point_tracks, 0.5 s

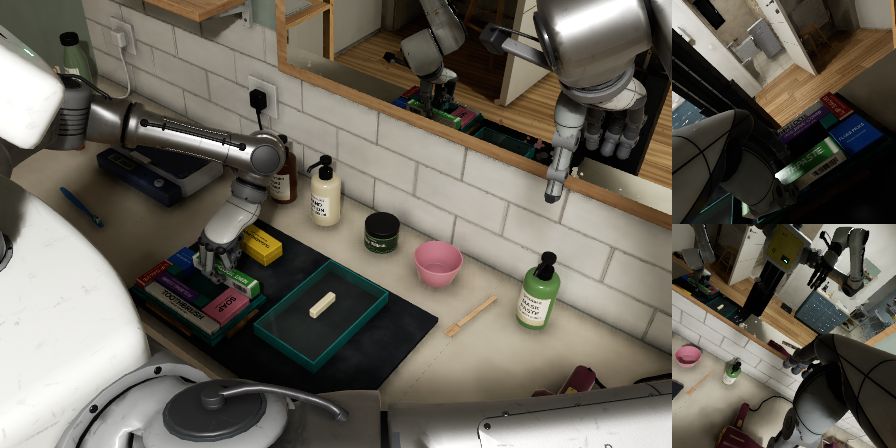R 266 -67 767, -1 76 65, 68 -47 56, 104, tips 9 -10 133, 25 112 135, 7 113 135, -11 113 131. L -206 82 1282, 0 77 63, 60 -50 62, 19, tips 16 -33 134, 25 -68 135, 7 -68 135, -11 -46 60. Base. Camera 963, 1 -76 -65
0: (602.6, 64.5, 0.689)
1: (546.1, 187.4, 0.732)
2: (600.1, 140.7, 0.802)
3: (0.009, -0.010, 0.133)
4: (0.025, 0.112, 0.135)
5: (0.007, 0.113, 0.135)
6: (-0.011, 0.113, 0.131)
10: (216.8, 216.8, 1.205)
11: (231.1, 261.5, 1.294)
12: (216.3, 273.0, 1.269)
13: (0.016, -0.033, 0.134)
14: (0.025, -0.068, 0.135)
15: (0.007, -0.068, 0.135)
16: (-0.011, -0.046, 0.060)
base: (0.000, 0.000, 0.000)

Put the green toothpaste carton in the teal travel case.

0: (602.7, 64.6, 0.689)
1: (546.1, 187.6, 0.732)
2: (600.2, 140.7, 0.802)
10: (216.9, 222.0, 1.213)
11: (228.3, 268.2, 1.297)
12: (219.1, 275.4, 1.282)
13: (0.016, -0.047, 0.130)
14: (0.024, -0.061, 0.133)
15: (0.007, -0.062, 0.132)
16: (-0.011, -0.045, 0.061)
